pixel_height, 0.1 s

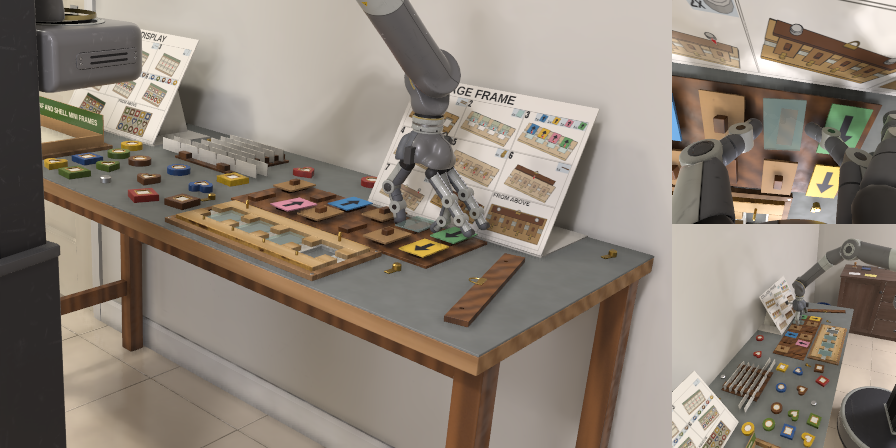R 193 510 1602, 0 100 0, 80 0 -60, 58, tips 0 -42 176, 30 124 157, 0 39 178, -30 125 157. Base. Camera 539, 2 32 95, 100 -6 0

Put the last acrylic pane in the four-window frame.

R418217028500500500496t500504500i500500500m500497501r500500499
